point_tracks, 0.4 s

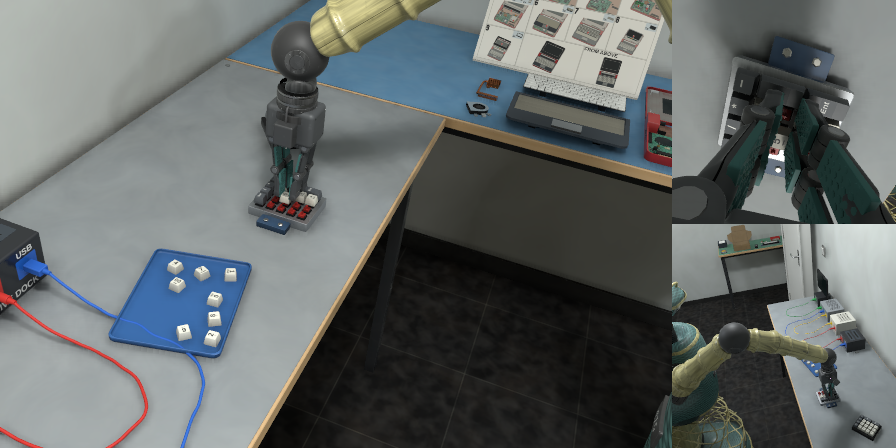R -75 -69 1119, -10 80 59, 93 29 -24, 14. Camera 670, 10 -80 -60
0: (294.7, 117.7, 1.048)
1: (280.9, 178.9, 1.123)
2: (299.2, 184.5, 1.115)

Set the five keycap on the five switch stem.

0: (294.5, 118.7, 1.048)
1: (276.7, 178.4, 1.126)
2: (303.1, 186.7, 1.114)
